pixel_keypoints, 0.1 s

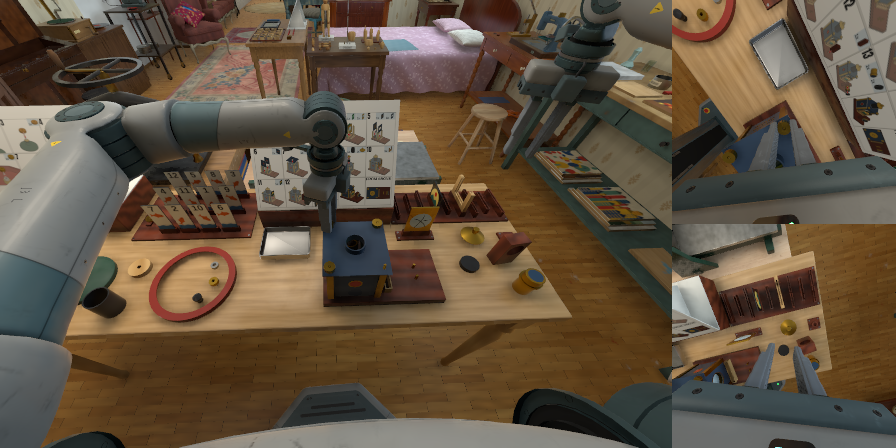R 417 -170 551, 0 65 76, 94 26 -23, 34. L -18 -3 594, 0 64 77, 33 -72 61, 22. Base. Camera 620, 0 -65 -76

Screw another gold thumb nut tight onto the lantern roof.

R717304500668384500695391500 L490441500495494485488499516 B500500500
